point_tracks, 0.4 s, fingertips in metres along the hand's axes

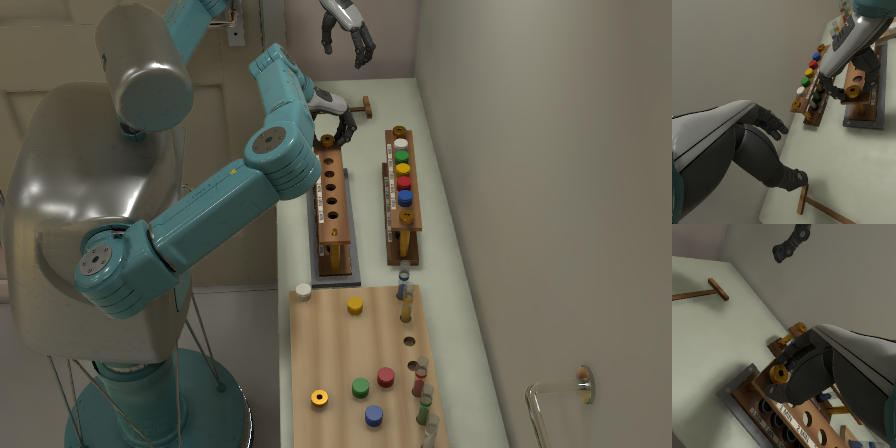R -18 -173 1482, -1 70 72, 96 -19 20, 34, tips 15 22 125, 22 71 125, 4 71 126. L 17 -354 1538, -1 70 72, -81 -42 40, 64, tips 15 -7 124, 21 -86 125, 4 -86 125. Base. Camera 1066, 0 -70 -72
0: (326.4, 88.5, 1.396)
1: (313.2, 139.9, 1.476)
2: (338.9, 135.5, 1.488)
3 thumb: (0.015, 0.022, 0.125)
4 index: (0.022, 0.071, 0.125)
5 middle: (0.004, 0.071, 0.126)
10: (344.4, 1.9, 1.452)
11: (327.0, 47.5, 1.554)
12: (359.8, 60.8, 1.521)
13 thumb: (0.015, -0.007, 0.124)
14 index: (0.021, -0.086, 0.125)
15 middle: (0.004, -0.086, 0.125)
base: (0.000, 0.000, 0.000)

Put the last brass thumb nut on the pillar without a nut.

0: (325.9, 82.5, 1.345)
1: (311.4, 135.3, 1.427)
2: (339.9, 132.3, 1.435)
4 index: (0.021, 0.073, 0.125)
5 middle: (0.004, 0.073, 0.126)
10: (344.4, 1.9, 1.452)
11: (326.9, 47.5, 1.554)
12: (359.9, 60.9, 1.521)
13 thumb: (0.015, -0.006, 0.124)
14 index: (0.021, -0.087, 0.125)
